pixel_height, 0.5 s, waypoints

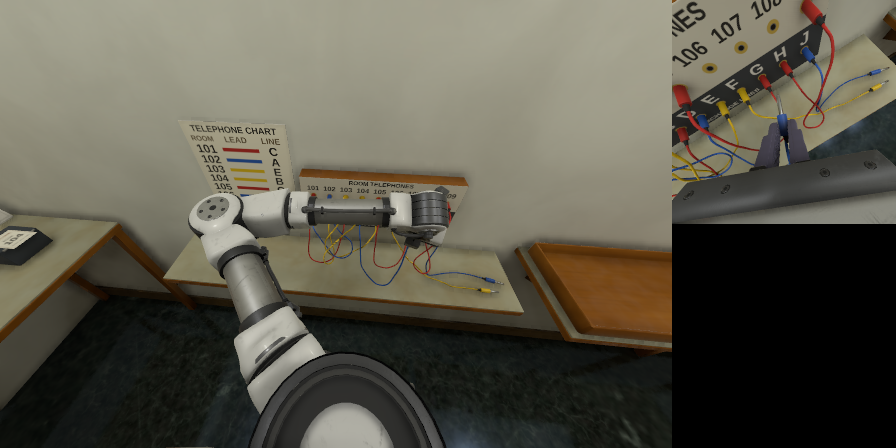R 207 455 401, 21 84 50, 90 3 -43, 12. Base. Camera 689, 0 71 70, 100 0 0

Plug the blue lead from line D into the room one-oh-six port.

R398214264496463497488 B500500500
